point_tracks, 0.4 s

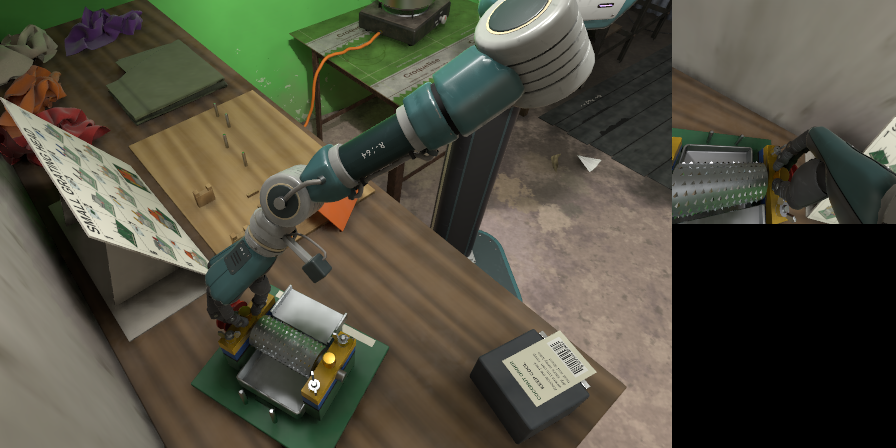R -138 137 714, 0 65 76, -88 37 -31, 11, tips 14 32 124, 24 54 125, 6 61 126, -10 43 56, -22 41 51. Base. Camera 1556, -2 -64 -77
0: (231.0, 267.4, 0.623)
1: (254.1, 308.4, 0.719)
2: (235.0, 317.0, 0.710)
3: (0.014, 0.032, 0.124)
4: (0.024, 0.054, 0.125)
5: (0.006, 0.061, 0.126)
6: (-0.010, 0.043, 0.056)
7: (-0.022, 0.041, 0.051)
base: (0.000, 0.000, 0.000)

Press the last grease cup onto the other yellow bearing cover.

0: (231.0, 266.9, 0.623)
1: (256.8, 306.8, 0.721)
2: (232.6, 317.7, 0.709)
3: (0.014, 0.027, 0.124)
4: (0.024, 0.060, 0.125)
5: (0.006, 0.067, 0.126)
6: (-0.010, 0.043, 0.057)
7: (-0.022, 0.042, 0.052)
